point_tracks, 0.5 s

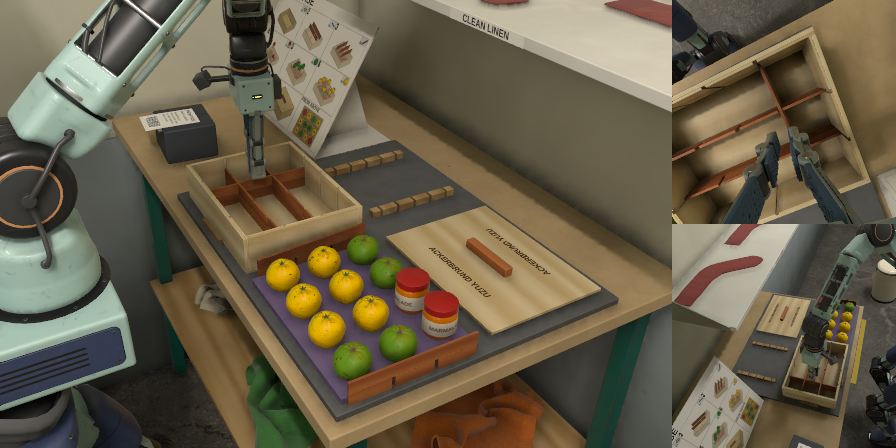R -146 -108 1300, 0 84 55, -32 -52 79, 15. Base. Camera 700, 0 -84 -54
0: (250.9, 102.9, 1.235)
1: (257.4, 168.4, 1.286)
2: (253.0, 159.7, 1.314)
base: (0.000, 0.000, 0.000)

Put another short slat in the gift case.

0: (279.7, 101.6, 1.146)
1: (275.2, 173.3, 1.190)
2: (281.6, 165.1, 1.220)
